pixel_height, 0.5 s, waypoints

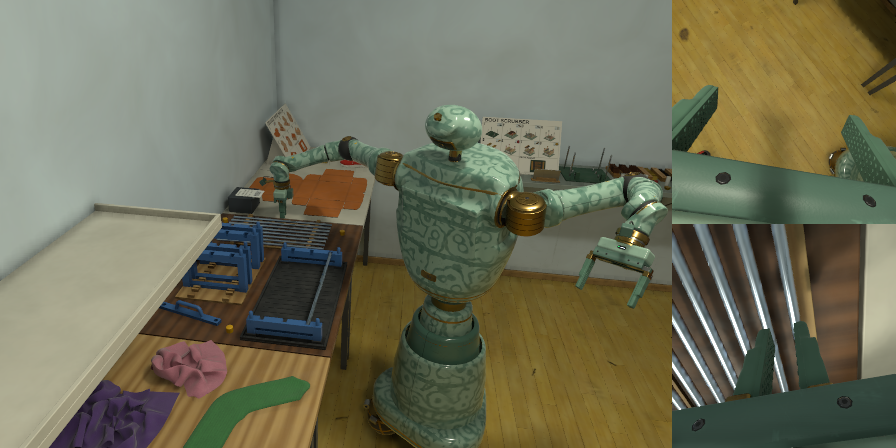R -207 940 1924, 1 100 -1, 12 1 99, 19. L 630 661 967, -44 78 -45, -57 15 81, 110. Base. Camera 1004, 1 46 89, 100 -2 0

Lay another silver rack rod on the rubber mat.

R282219030501503501500 L604292342501500501500
